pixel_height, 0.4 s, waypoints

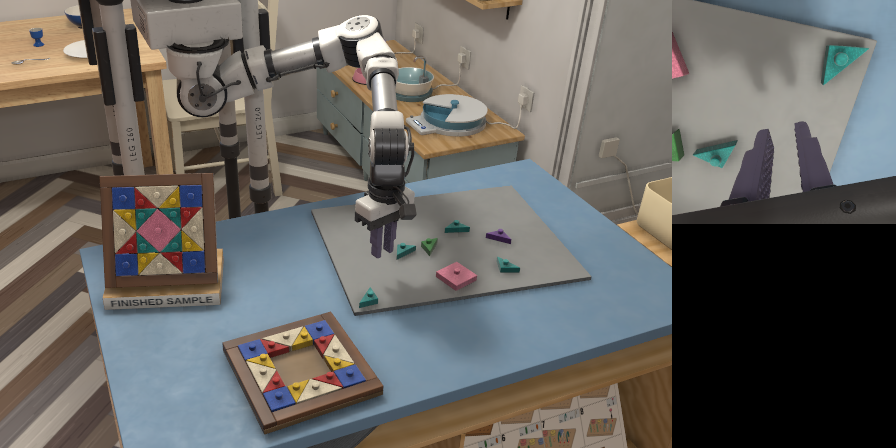R 101 853 1231, -1 100 0, -79 0 -62, 21. Base. Camera 936, 1 54 84, 100 -1 0

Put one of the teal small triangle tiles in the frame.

R403230069501500500500 B500500500
